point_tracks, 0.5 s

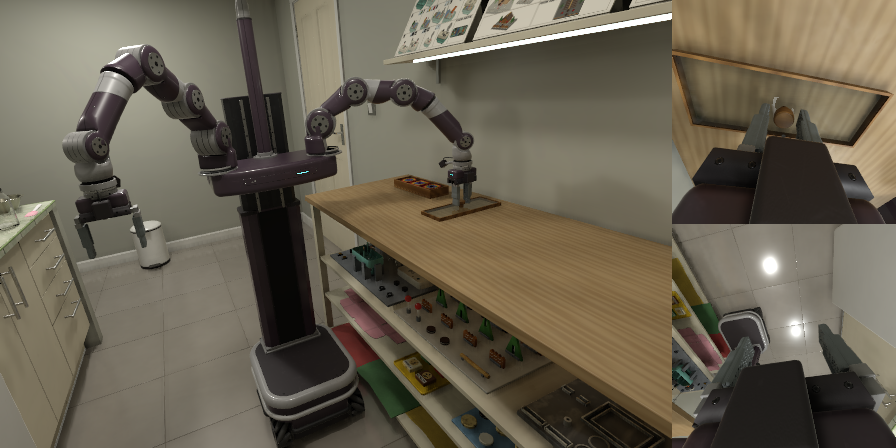R -493 51 864, 10 94 34, -91 22 -34, 94. L 469 -86 1426, 9 94 33, -91 21 -36, 40. Base. Camera 478, -10 -94 -33
0: (100.9, 194.5, 0.823)
1: (144.3, 239.7, 0.883)
2: (88.4, 251.7, 0.844)
10: (461.2, 168.2, 1.386)
11: (454.0, 201.5, 1.415)
12: (466.8, 198.4, 1.437)
base: (0.000, 0.000, 0.000)

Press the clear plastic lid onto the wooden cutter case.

0: (100.8, 194.5, 0.824)
1: (144.3, 239.6, 0.884)
2: (88.3, 251.6, 0.844)
10: (460.8, 170.8, 1.389)
11: (458.2, 202.9, 1.426)
12: (462.5, 201.8, 1.433)
